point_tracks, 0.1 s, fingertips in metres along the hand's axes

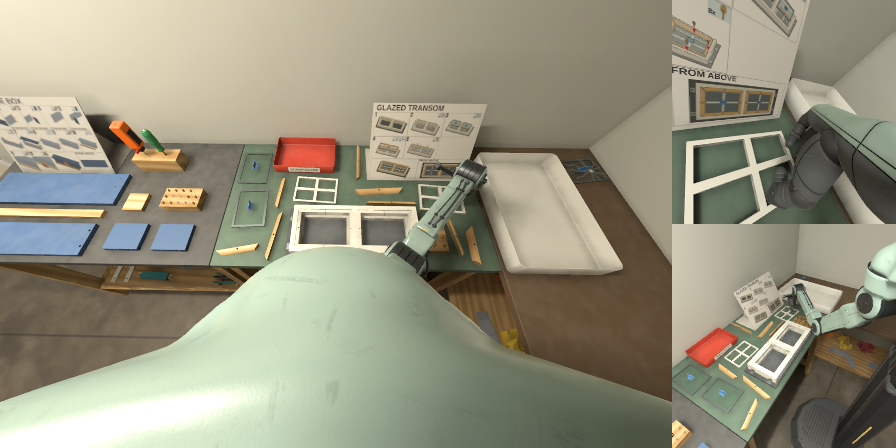R 475 -119 899, 0 46 89, 79 -55 29, 22, tips 22 27 129, 23 85 130, 8 52 90, -13 48 80. Base. Head 0 62. Camera 788, 0 -47 -88
0: (469.2, 173.7, 0.792)
1: (449.9, 196.1, 0.893)
2: (456.6, 190.7, 0.905)
3 thumb: (0.022, 0.027, 0.129)
4 index: (0.023, 0.085, 0.130)
5 middle: (0.008, 0.052, 0.090)
6 ring: (-0.013, 0.048, 0.080)
base: (0.000, 0.000, 0.000)
head: (0.001, 1.081)

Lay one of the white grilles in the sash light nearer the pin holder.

0: (462.8, 172.4, 0.795)
1: (444.3, 194.8, 0.896)
2: (451.1, 189.5, 0.908)
3 thumb: (0.023, 0.027, 0.129)
